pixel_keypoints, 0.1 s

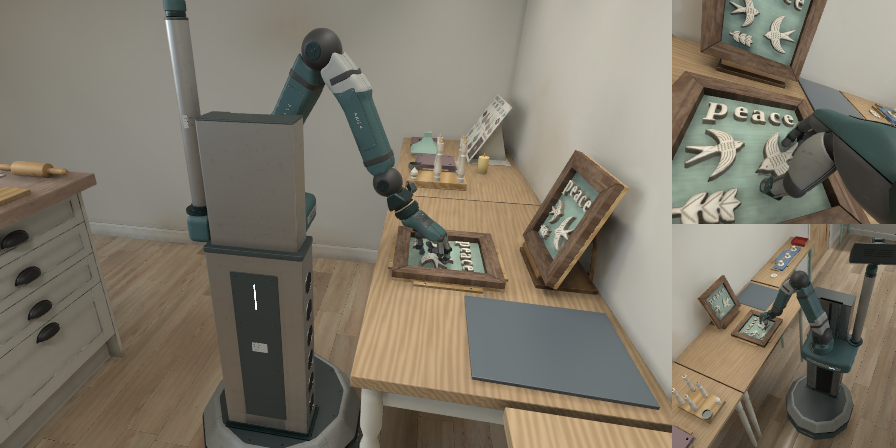R 260 83 1121, 18 79 58, 71 30 -64, 37, tips 16 11 125, 15 82 125, 6 43 74. Base. Camera 1432, 1 -91 -42

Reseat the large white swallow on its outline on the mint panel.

R593492500590541495602550505t500512500i500488500m500500499 B500500500
